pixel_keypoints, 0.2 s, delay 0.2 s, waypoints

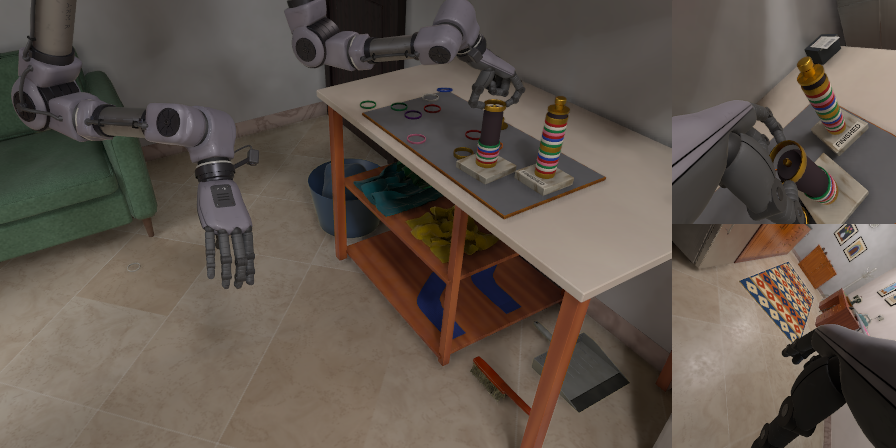R -179 62 933, -16 87 46, 49 47 -73, 96, tips 15 -12 123, 26 105 124, 5 106 125, -16 106 122, -40 102 103. L 353 -260 1221, 5 83 56, -96 19 -20, 28, tips 15 -17 109, 24 -76 110, 5 -43 67, -12 -41 60, -27 -39 55. Base. Camera 1363, -4 -80 -59

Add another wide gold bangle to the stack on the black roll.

R400459500384528500408580500t500500500i500500500m500500500r500500500l500500500 L654255535648339509661336507t500496500i500504499m500500500r500500500l500500500 B500500500
